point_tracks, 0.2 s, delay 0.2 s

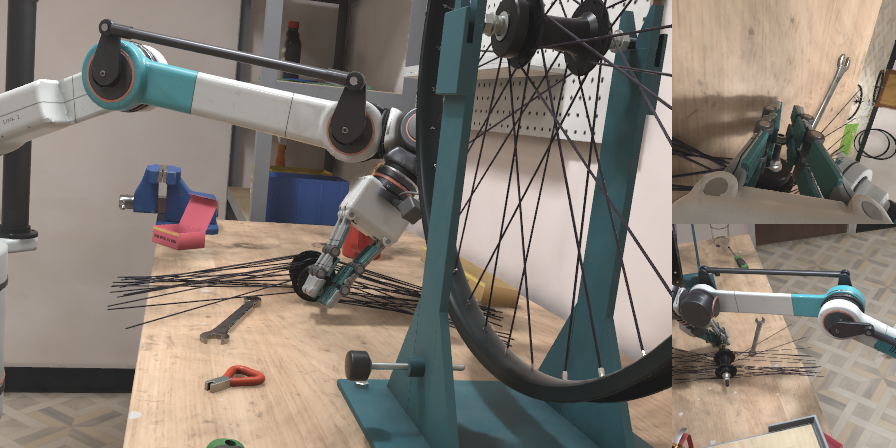R -16 86 959, -56 82 -13, -79 -58 -20, 15. Camera 275, 10 -98 -15
0: (372.6, 214.3, 0.975)
1: (333.2, 294.0, 0.963)
2: (312.8, 279.6, 0.956)

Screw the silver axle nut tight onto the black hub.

0: (370.6, 213.9, 0.975)
1: (338.3, 297.7, 0.965)
2: (308.6, 278.4, 0.955)
